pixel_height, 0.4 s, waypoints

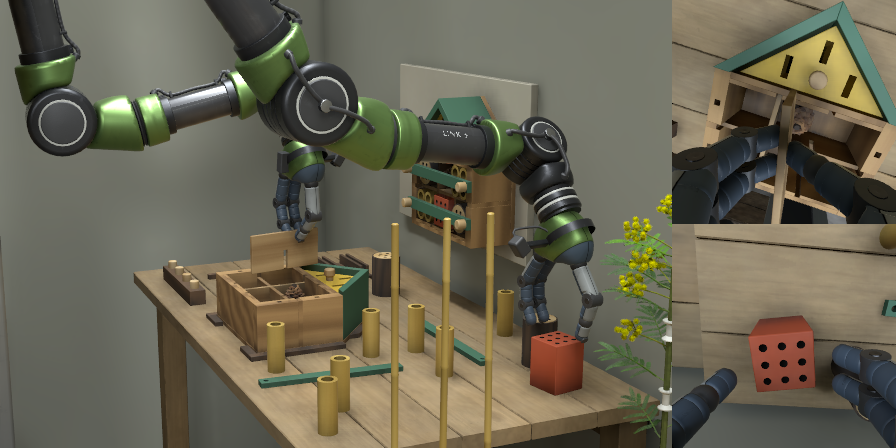R 300 461 1446, -1 100 1, -54 -2 84, 69, tips 0 -43 145, 12 43 147, -12 42 146. L -63 396 1720, -7 99 9, 56 11 -82, 0, tips 0 8 144, 12 -9 146, -12 -9 146. Base. Camera 555, 0 22 98, 100 1 0

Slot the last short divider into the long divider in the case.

R558320094500500500501t500500500i500501499m500500500 L297246144499523500500t500473482i500523487m500524487 B500500500
